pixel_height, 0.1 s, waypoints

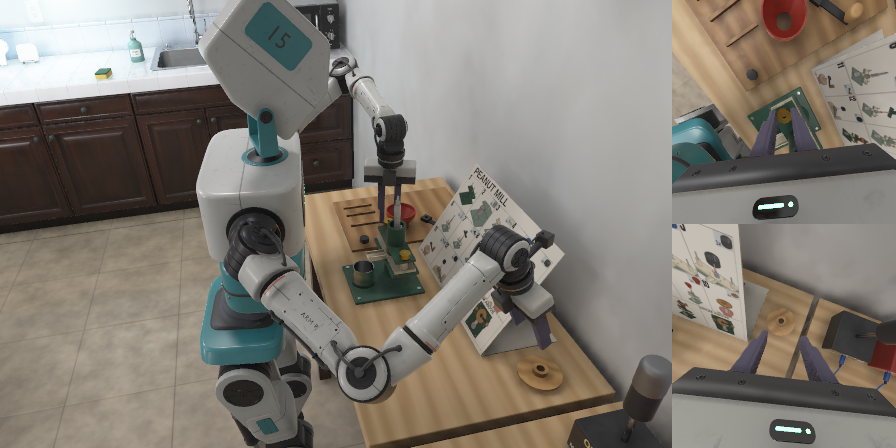R 354 744 725, 38 91 18, 42 0 -91, 60. L 118 771 1174, 0 100 0, 99 0 -15, 25. Base. Camera 924, -2 56 83, 100 3 0

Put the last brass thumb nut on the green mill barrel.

R530329181 L388217151500500500475 B500500500
